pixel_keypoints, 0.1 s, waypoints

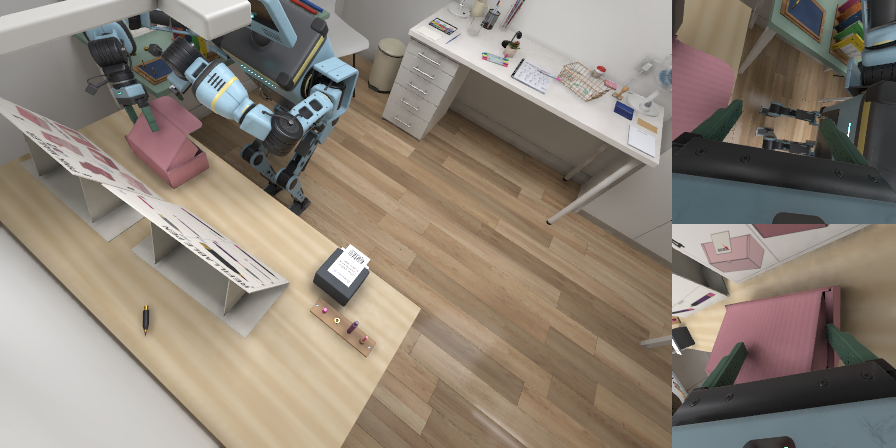R -603 -310 978, 16 82 55, -78 -24 58, 109. L -459 -450 983, -31 -12 94, 61 -78 10, 110. Base. Camera 878, 17 -52 -84

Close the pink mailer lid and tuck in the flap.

R290294502320356500302353505 L350300546368292539342336540 B500500500
